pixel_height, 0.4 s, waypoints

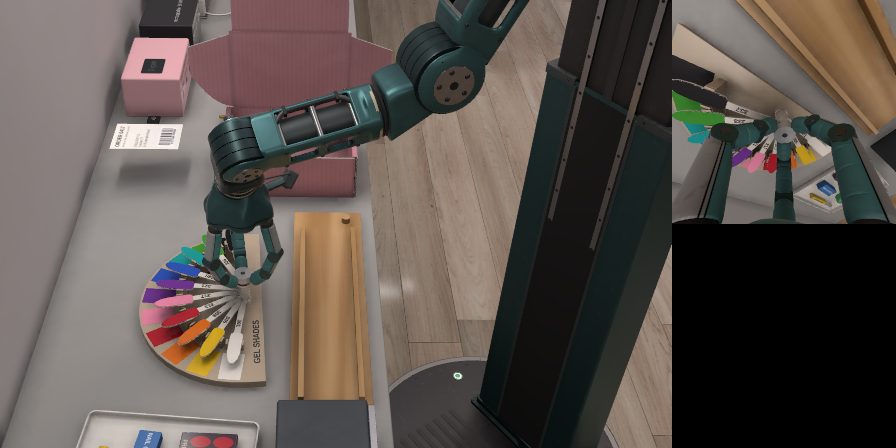R -111 829 889, 3 99 -13, 22 -13 -97, 21, tips 0 -18 152, 16 9 152, -17 10 152. Base. Camera 897, 2 64 77, 100 -3 0

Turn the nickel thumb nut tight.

R242271069500603500485t500508497i491495496m509494495 B500500500
